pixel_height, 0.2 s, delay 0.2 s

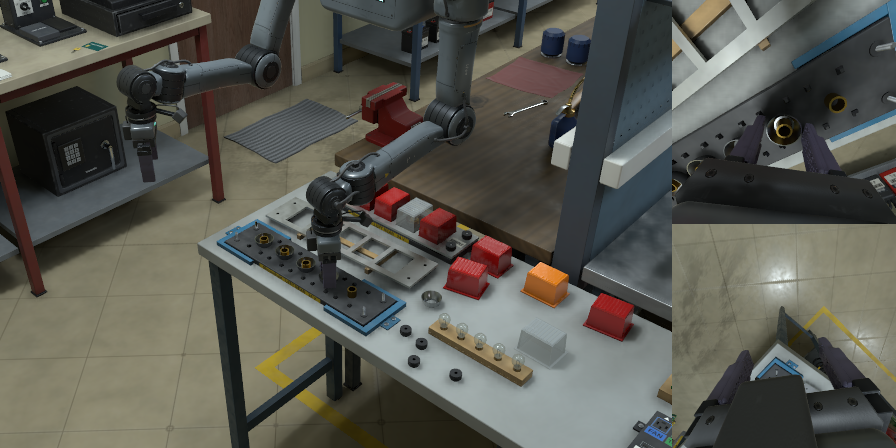R -448 946 1642, 0 100 0, -13 0 99, 94. L -30 1116 1439, 0 100 0, 11 0 -99, 52. Base. Camera 1154, -1 56 83, 100 1 0

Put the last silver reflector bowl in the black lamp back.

L329268054500500500506
